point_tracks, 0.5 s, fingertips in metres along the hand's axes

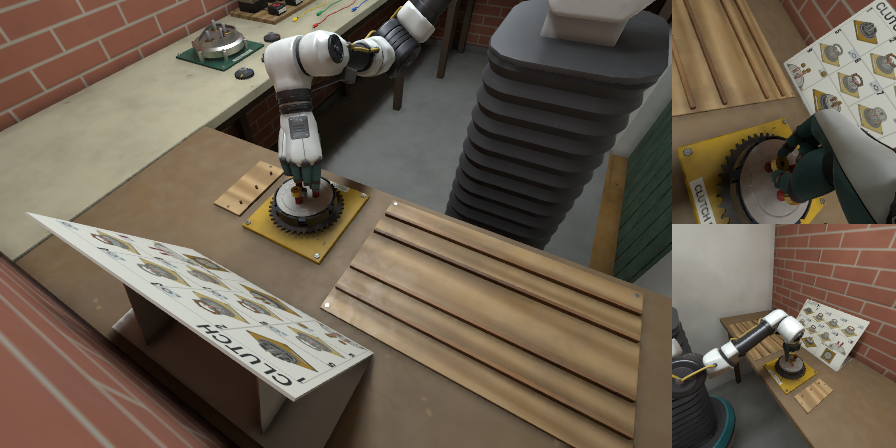R -43 -85 694, 6 64 77, 12 76 -64, 5, tips 12 33 123, 16 61 125, 7 44 68, -10 40 60, -21 39 54. Base. Camera 558, -6 -64 -76
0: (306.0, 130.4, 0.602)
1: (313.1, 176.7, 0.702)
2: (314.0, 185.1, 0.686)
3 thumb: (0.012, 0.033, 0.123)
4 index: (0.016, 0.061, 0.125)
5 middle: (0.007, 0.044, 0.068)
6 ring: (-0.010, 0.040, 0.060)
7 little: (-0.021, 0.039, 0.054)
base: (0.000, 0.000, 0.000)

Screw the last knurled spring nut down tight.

0: (305.7, 130.5, 0.602)
1: (316.8, 178.8, 0.698)
2: (308.9, 183.5, 0.690)
3 thumb: (0.019, 0.054, 0.116)
4 index: (0.019, 0.041, 0.117)
5 middle: (0.007, 0.044, 0.063)
6 ring: (-0.010, 0.041, 0.056)
7 little: (-0.021, 0.041, 0.052)
